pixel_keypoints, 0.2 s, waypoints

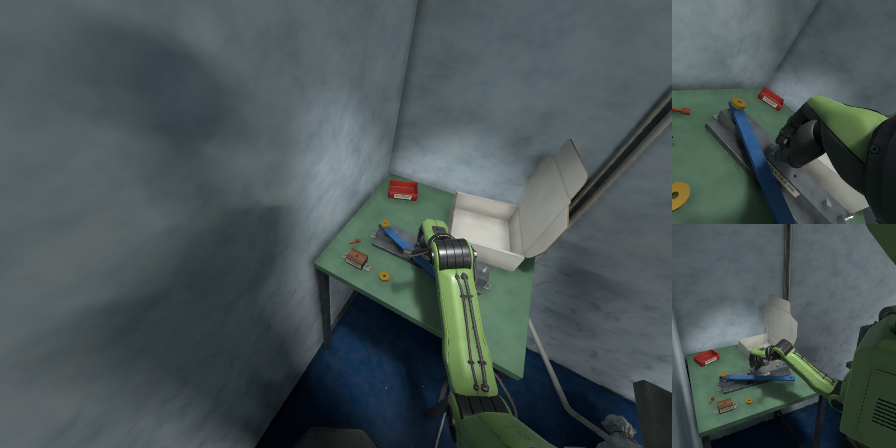R 253 57 730, 6 44 89, 21 -88 43, 5, tips 15 36 124, 22 58 126, 4 54 125, -12 50 122. Base. Head 1 45. Camera 676, 0 -70 -71

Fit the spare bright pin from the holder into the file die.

R616489540603530516605525513t502509497i499490497m500498499r500500500 B500500500
